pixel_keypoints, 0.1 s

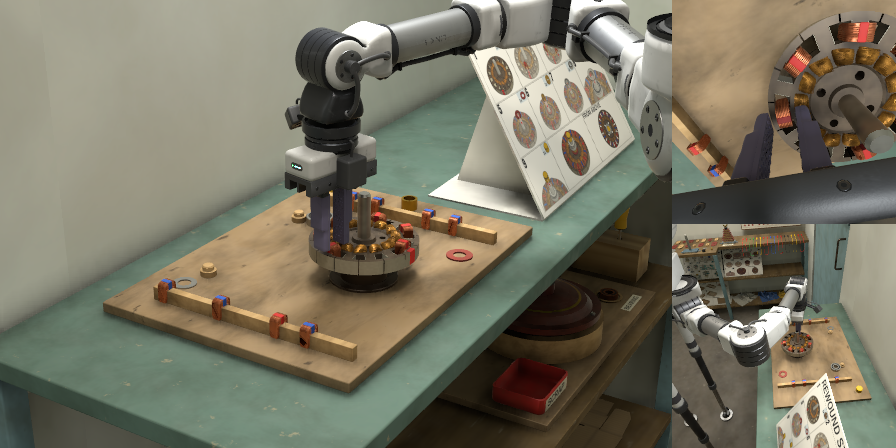R -5 15 1380, 0 92 40, 71 -28 64, 22. Base. Camera 656, 0 -92 -40

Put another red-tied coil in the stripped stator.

R490353486477500488505487486
